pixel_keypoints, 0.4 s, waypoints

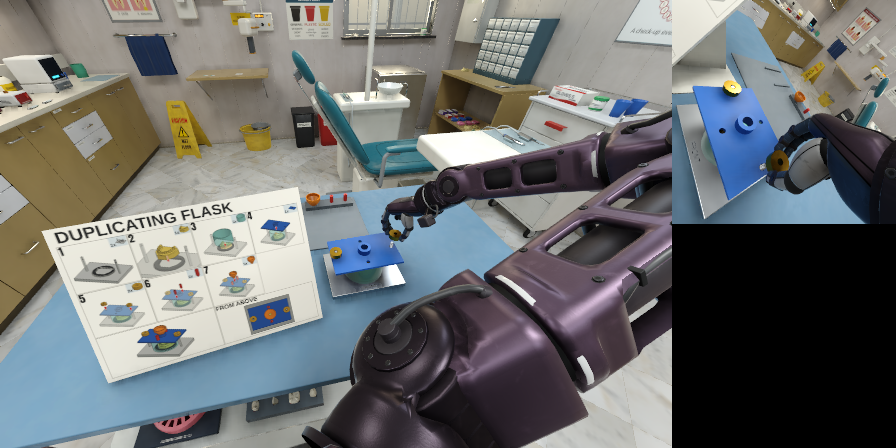R 143 22 581, 0 76 65, -67 -48 56, 24, tips 13 19 105, 20 55 105, 6 56 105, -9 36 47, -18 35 43. Base. Head -57 41. Camera 530, 0 -75 -66

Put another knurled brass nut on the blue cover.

R566450502562517508552507494t500510498i499494498m500496498r500500500l501499501 B500500500
